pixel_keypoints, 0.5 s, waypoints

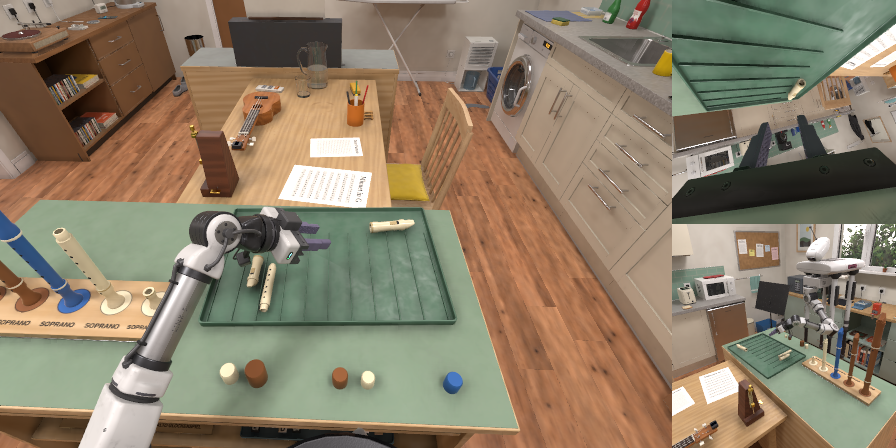R -37 26 688, 69 6 72, -52 -64 56, 37. Base. Camera 646, 0 -73 -69

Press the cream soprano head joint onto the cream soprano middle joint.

R495455573517508589508480582 B500500500
